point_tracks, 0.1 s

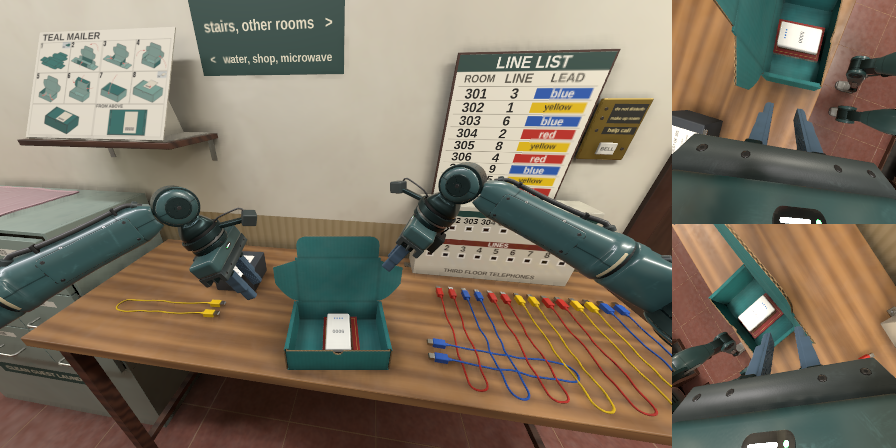R 120 76 516, -41 69 60, 47 -40 79, 30. L -172 127 496, 41 75 52, 1 56 -83, 30. Base. Head 0 27. Camera 1334, 0 -89 -45
0: (426.9, 219.6, 0.445)
1: (387.5, 265.0, 0.497)
2: (394.3, 252.9, 0.536)
10: (211.5, 243.4, 0.433)
11: (247.3, 294.6, 0.475)
12: (254.1, 275.7, 0.516)
base: (0.000, 0.000, 0.000)
head: (-0.002, 0.472)

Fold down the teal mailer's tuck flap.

0: (435.6, 215.9, 0.457)
1: (397.0, 263.1, 0.501)
2: (399.5, 250.1, 0.543)
10: (217.7, 239.6, 0.433)
11: (254.7, 285.4, 0.487)
12: (257.3, 277.9, 0.504)
